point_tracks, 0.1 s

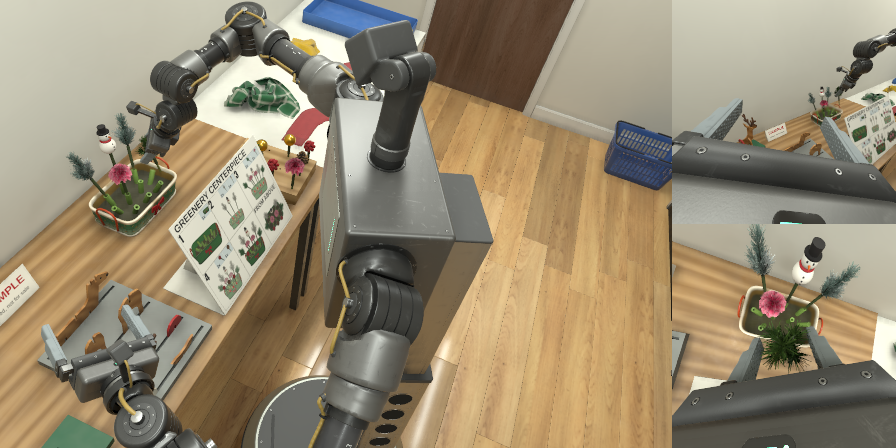R -500 -201 1488, -59 32 74, 1 -92 40, 61. L -380 154 864, -62 -58 53, 72 -14 68, 110. Base. Camera 1295, 14 -68 -72
0: (162.6, 127.0, 1.399)
1: (144.2, 160.6, 1.472)
2: (148.6, 134.3, 1.505)
10: (121.1, 379.9, 0.801)
11: (129.3, 312.3, 0.909)
12: (43.3, 334.6, 0.820)
base: (0.000, 0.000, 0.000)

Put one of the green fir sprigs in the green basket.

0: (141.6, 139.0, 1.381)
1: (126.9, 172.9, 1.458)
2: (128.2, 147.6, 1.485)
10: (121.1, 380.1, 0.801)
11: (129.4, 312.5, 0.909)
12: (43.4, 334.8, 0.820)
